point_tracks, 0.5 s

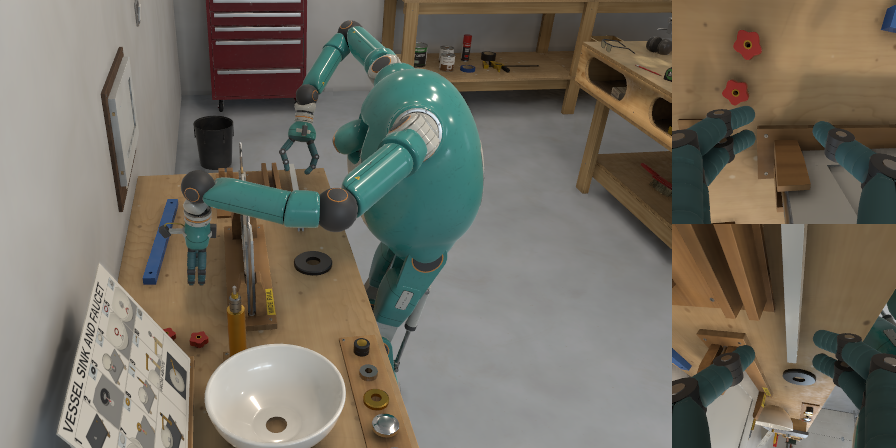R -123 -179 2127, -13 99 -1, 96 13 23, 50, tips 0 -34 145, 12 33 146, -12 33 147. L -326 108 1557, -13 80 58, -15 -60 79, 50, tips 0 34 145, 12 -33 147, -12 -33 146. Base. Camera 1069, 3 -86 -51
0: (301.5, 130.0, 2.128)
1: (286.0, 165.5, 2.119)
2: (307.3, 168.7, 2.135)
3: (0.000, -0.034, 0.145)
4: (0.012, 0.033, 0.146)
5: (-0.012, 0.033, 0.147)
10: (196.5, 228.4, 1.487)
11: (196.1, 259.8, 1.584)
12: (195.5, 279.1, 1.530)
13: (0.000, 0.034, 0.145)
14: (0.012, -0.033, 0.147)
15: (-0.012, -0.033, 0.146)
base: (0.000, 0.000, 0.000)

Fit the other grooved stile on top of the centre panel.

0: (303.0, 132.3, 2.195)
1: (287.1, 166.4, 2.185)
2: (307.8, 170.0, 2.201)
10: (191.6, 268.0, 1.479)
11: (194.2, 301.7, 1.569)
12: (197.3, 320.0, 1.512)
